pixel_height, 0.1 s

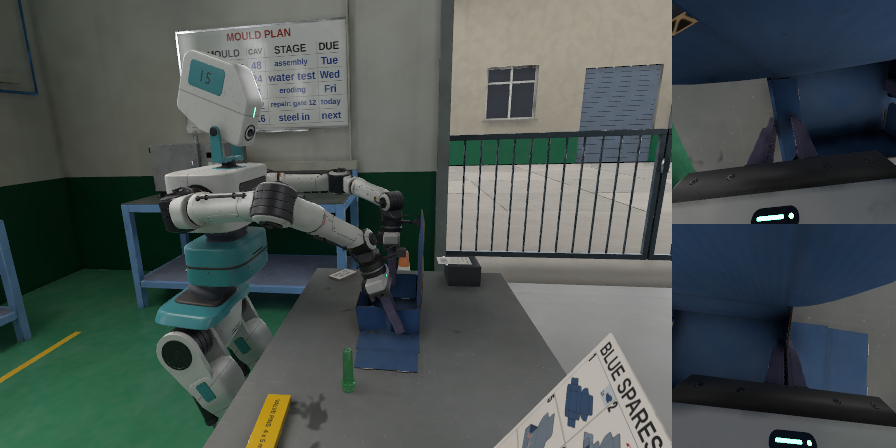R 153 523 943, 37 93 -8, -21 0 -98, 2. L 168 476 1174, 1 100 0, -19 0 -98, 27. Base. Camera 544, -1 23 97, 100 4 0

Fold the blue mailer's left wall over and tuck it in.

R397331009501499504498 L392283049502500501497 B500500500
